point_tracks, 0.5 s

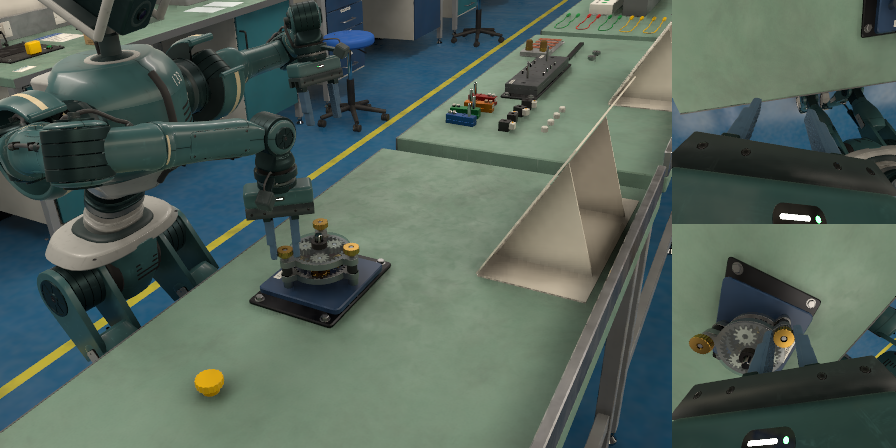R -87 44 1168, 7 89 46, -99 11 -6, 27. L -27 -234 1488, 18 93 30, -79 32 -52, 61. Base. Camera 669, -6 -88 -46
0: (276.3, 184.4, 1.113)
1: (297.6, 247.4, 1.169)
2: (270.2, 250.4, 1.166)
10: (311.7, 59.3, 1.451)
11: (307.3, 119.7, 1.467)
12: (337.3, 110.6, 1.509)
base: (0.000, 0.000, 0.000)

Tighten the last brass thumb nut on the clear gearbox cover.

0: (275.6, 184.6, 1.112)
1: (301.7, 248.3, 1.165)
2: (266.3, 249.4, 1.171)
10: (311.8, 59.3, 1.451)
11: (307.3, 119.8, 1.467)
12: (337.3, 110.7, 1.509)
